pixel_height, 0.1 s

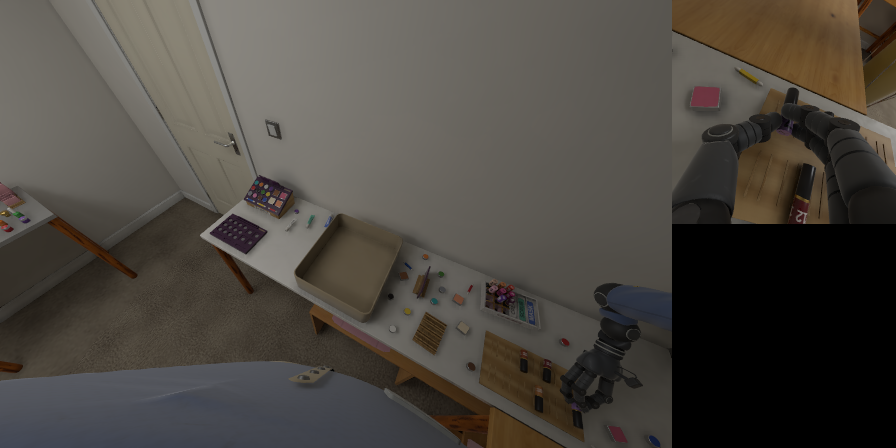R 765 907 28, -35 67 -65, -94 -23 26, 4, tips 0 -14 175, 15 6 174, -15 20 179. Base. Camera 968, -1 76 65, 100 1 0

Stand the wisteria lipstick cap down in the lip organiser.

R576389087506503483496t500502499i500505502m500487495 B500500500
